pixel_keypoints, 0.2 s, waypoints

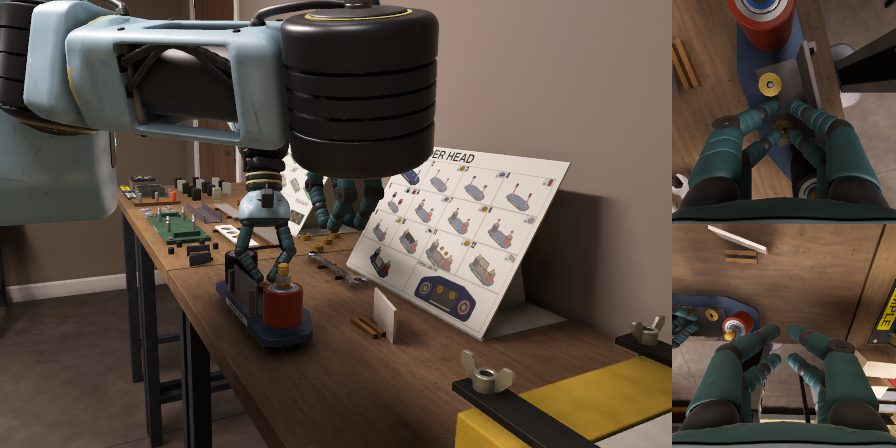R 8 -8 638, -2 98 22, 51 20 -84, 6, tips 19 -11 131, 19 11 131, -19 11 131, -19 -11 131. L -114 81 844, 3 100 -9, -98 1 -18, 7, tips 19 12 131, 19 -11 131, -19 -10 131, -19 12 131. Base. Camera 334, 3 -98 -21

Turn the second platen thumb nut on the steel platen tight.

R509340499500486503513493497t500500500i500501500m500500501r500500500 L428475503419584499438584500t500500500i500500500m500498501r500502502 B500500500
